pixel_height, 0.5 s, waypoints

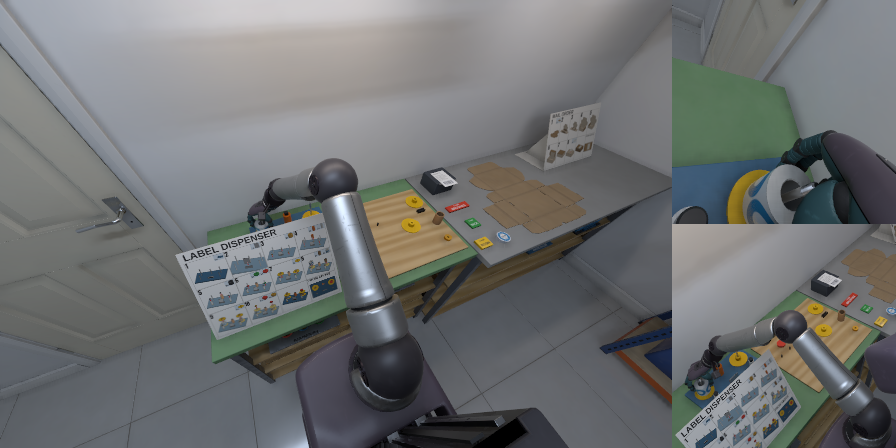R -300 699 610, 0 100 0, -96 0 27, 51, tips 15 13 124, 24 79 125, 6 80 125, -10 43 56, -22 42 51. Base. Camera 764, 0 75 67, 100 0 0

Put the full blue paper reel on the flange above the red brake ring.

R262226058500500500507t500496500i500504500m500504500r500500500l501499501
